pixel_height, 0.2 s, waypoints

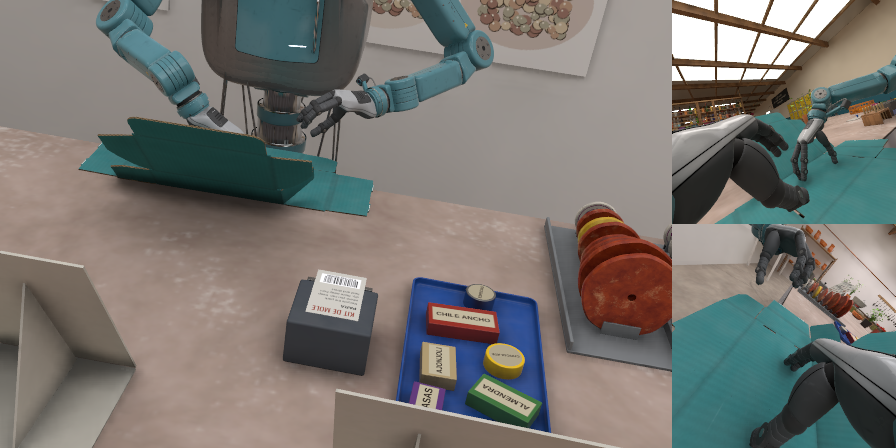R -139 731 1452, 5 100 7, 95 -3 -31, 96, tips 16 -8 122, 21 105 124, 4 107 125. L 22 647 1530, -74 65 -18, 37 62 70, 60, tips 15 -9 124, 21 -84 125, 4 -84 125. Base. Camera 747, 6 50 87, 99 -12 0

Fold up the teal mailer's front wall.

R225171007515499495500t504500501i500500500m502500501 L306119098488502504499t500500500i500500500m500500500 B500500500
